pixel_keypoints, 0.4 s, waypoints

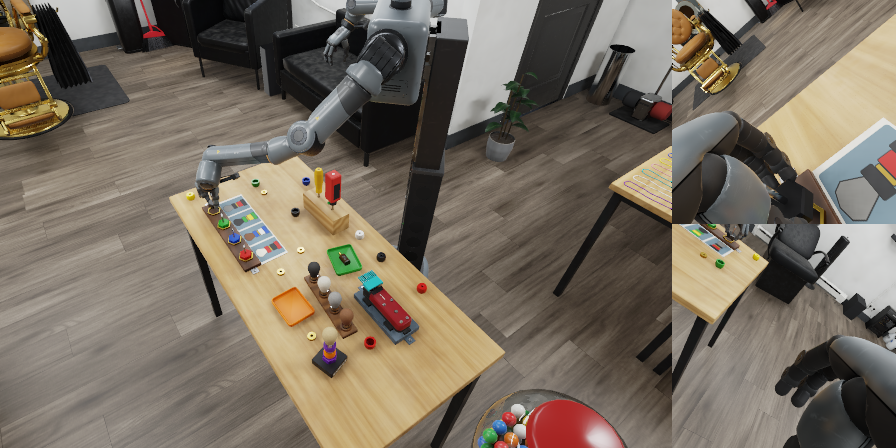R 7 -745 1903, 0 72 69, -88 33 -35, 58, tips 17 10 124, 27 84 125, 6 84 125, -13 40 66. L -450 -83 1538, -1 72 69, 55 59 -60, 31, tips 17 -23 124, 26 -70 125, 6 -70 125, -14 -43 57. Base. Camera 1064, 1 -72 -69

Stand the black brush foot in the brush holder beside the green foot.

R501214500509252501492257499t500499500i500500500m500500500r500500500 L370429495379472498375464492t502484497i499508498m500507498r500500500 B500500500
